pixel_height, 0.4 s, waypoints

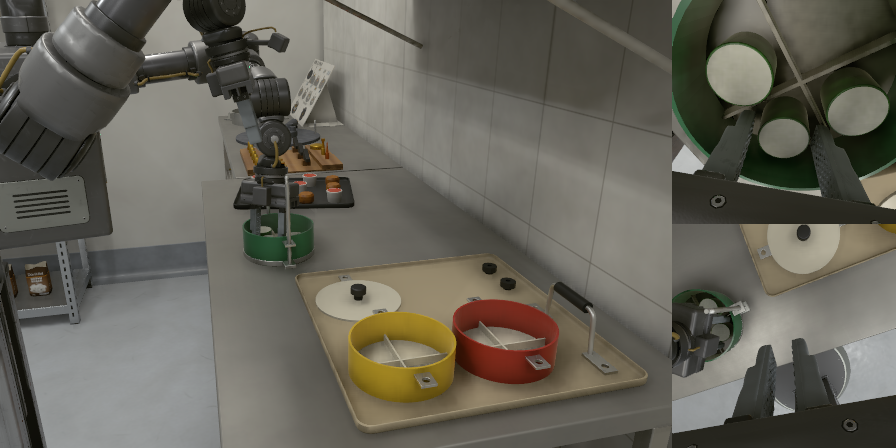R -137 191 954, 24 97 3, 11 0 -99, 16. L -141 441 1106, -5 99 -16, 93 -1 -36, 48. Base. Camera 484, 0 35 94, 100 0 0

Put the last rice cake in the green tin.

R253134293500500500500 L267227070500500500500 B500500500
